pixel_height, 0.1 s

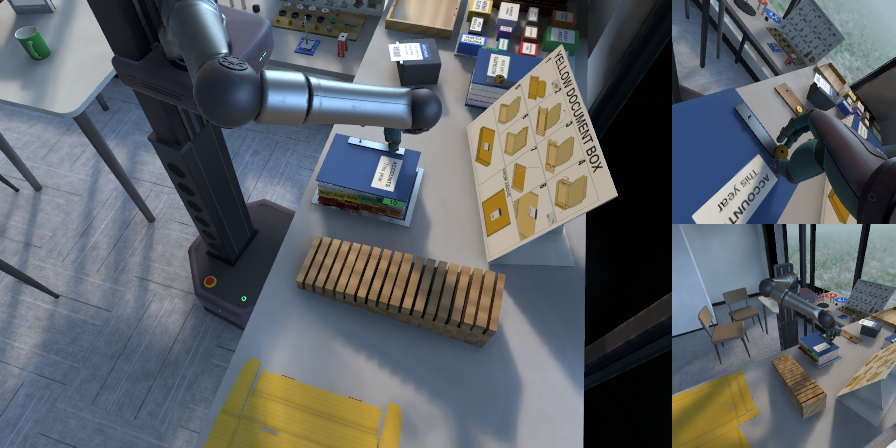R 120 772 720, 0 100 0, -8 0 100, 24, tips 17 27 124, 23 67 126, 5 65 126, -10 43 56, -22 42 51. Base. Camera 882, -1 84 54, 100 2 0

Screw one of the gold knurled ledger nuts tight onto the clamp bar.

R392142110500430500508t499496500i501502500m501506500r500498505l500498505 B500500500
